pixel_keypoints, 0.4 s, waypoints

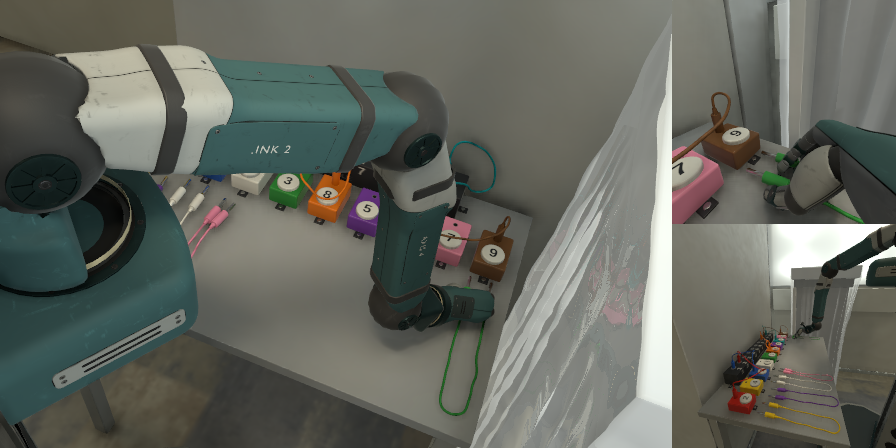R 223 124 1145, 12 2 99, 97 20 -12, 11, tips 15 28 124, 15 65 125, 6 44 74. Base. Camera 1653, 9 -66 -75

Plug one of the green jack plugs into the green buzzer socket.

R633620503620607503636612503t499502500i500498500m500500500 B500500500
